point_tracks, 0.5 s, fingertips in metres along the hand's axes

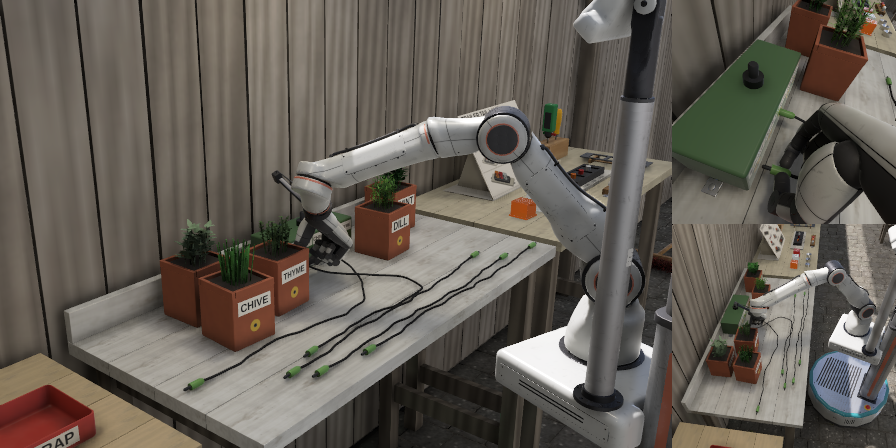R -78 107 1806, -39 84 37, 64 -4 77, 0, tips 25 50 154, 26 79 157, 9 64 89, -14 61 80, -31 60 72. Base. Camera 1573, 0 -95 -33
0: (322.2, 225.3, 1.762)
1: (300.4, 266.9, 1.799)
2: (305.9, 266.2, 1.814)
3 thumb: (0.025, 0.050, 0.154)
4 index: (0.026, 0.079, 0.157)
5 middle: (0.009, 0.064, 0.089)
6 ring: (-0.014, 0.061, 0.080)
7 little: (-0.031, 0.060, 0.072)
base: (0.000, 0.000, 0.000)

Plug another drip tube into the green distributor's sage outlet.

0: (320.1, 224.0, 1.763)
1: (298.3, 265.4, 1.800)
2: (303.7, 264.7, 1.815)
3 thumb: (0.026, 0.055, 0.152)
4 index: (0.026, 0.074, 0.155)
5 middle: (0.009, 0.064, 0.091)
7 little: (-0.030, 0.059, 0.072)
